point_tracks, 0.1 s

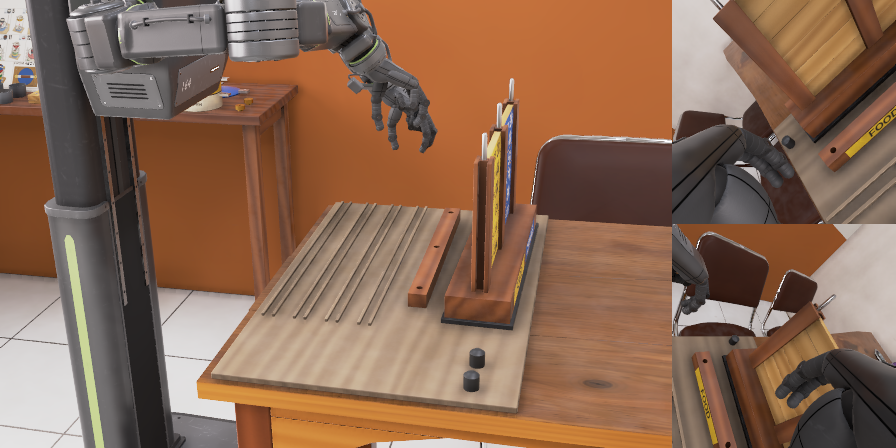R 104 -174 1616, 6 94 34, 95 -16 28, 50, tips 13 8 105, 20 70 106, 5 71 105, -9 34 56, -18 33 50. L 142 -153 1849, 3 92 38, -96 -9 28, 42, tips 12 -12 105, 20 -66 105, 6 -67 105, -8 -34 55, -18 -33 50. Base. Camera 1479, -3 -93 -38
0: (394.1, 49.7, 1.575)
1: (377.3, 123.2, 1.606)
2: (415.6, 118.0, 1.626)
3: (0.013, 0.008, 0.105)
4: (0.020, 0.070, 0.106)
5: (0.005, 0.071, 0.105)
6: (-0.009, 0.034, 0.056)
7: (-0.018, 0.033, 0.050)
10: (408.6, 83.5, 1.803)
11: (392.9, 143.2, 1.857)
12: (424.1, 145.2, 1.840)
13: (0.012, -0.012, 0.105)
14: (0.020, -0.066, 0.105)
15: (0.006, -0.067, 0.105)
16: (-0.008, -0.034, 0.055)
17: (-0.018, -0.033, 0.050)
base: (0.000, 0.000, 0.000)

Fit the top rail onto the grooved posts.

0: (360.0, 73.0, 1.570)
1: (345.0, 147.2, 1.595)
2: (379.6, 139.8, 1.628)
7: (-0.017, 0.033, 0.050)
10: (411.4, 93.7, 1.779)
11: (396.0, 154.0, 1.833)
12: (427.9, 155.7, 1.816)
13: (0.012, -0.011, 0.105)
14: (0.020, -0.067, 0.105)
15: (0.005, -0.067, 0.105)
